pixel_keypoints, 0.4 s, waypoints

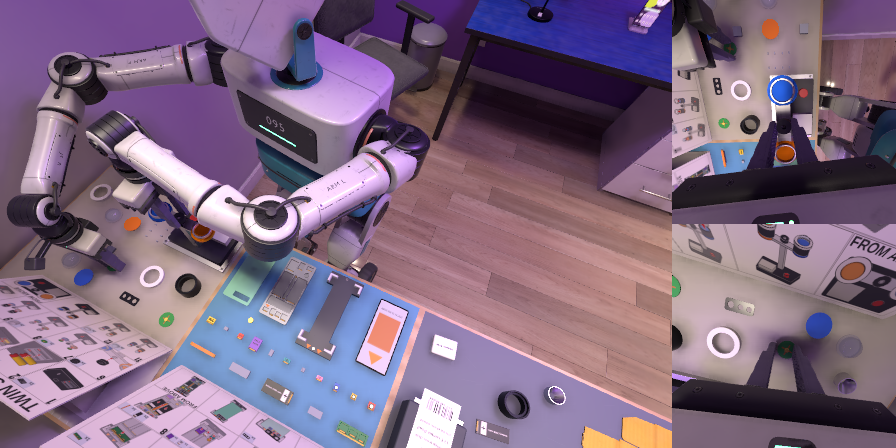R -581 103 859, -2 49 87, -95 -27 14, 32. L -366 -17 765, -2 49 87, 33 -82 47, 26. Base. Camera 826, 2 -49 -87

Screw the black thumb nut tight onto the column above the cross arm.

R247527501286562501269553501 L318440498348472503335503494 B500500500
